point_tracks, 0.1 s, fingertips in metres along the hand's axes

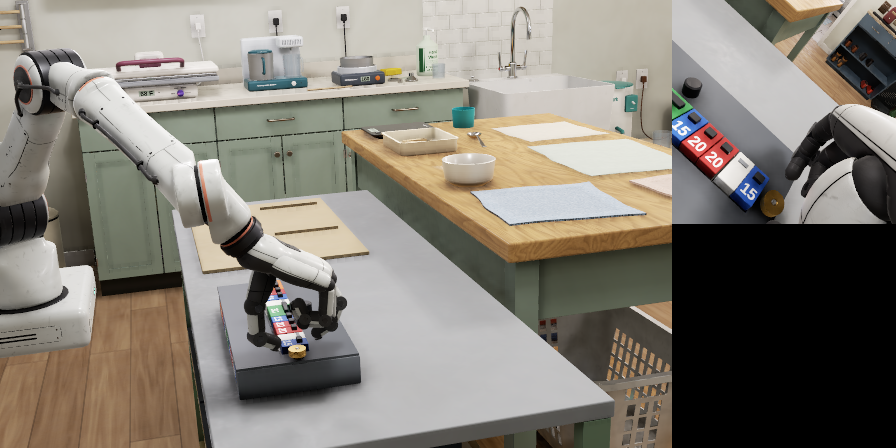R -58 182 1299, 4 96 27, 93 -14 35, 30, tips 23 30 161, 24 101 158, 9 62 105, -14 57 94, -30 55 85. Base. Camera 605, -5 -96 -27
0: (292.5, 267.7, 1.267)
1: (281.4, 345.3, 1.290)
2: (312.0, 339.3, 1.307)
3 thumb: (0.023, 0.030, 0.161)
4 index: (0.024, 0.101, 0.158)
5 middle: (0.009, 0.062, 0.105)
6 ring: (-0.014, 0.057, 0.094)
7 little: (-0.030, 0.055, 0.085)
base: (0.000, 0.000, 0.000)

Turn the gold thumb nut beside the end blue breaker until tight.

0: (293.0, 267.5, 1.267)
1: (283.2, 345.4, 1.289)
2: (311.0, 338.9, 1.309)
3 thumb: (0.024, 0.034, 0.154)
4 index: (0.024, 0.099, 0.156)
7 little: (-0.029, 0.055, 0.085)
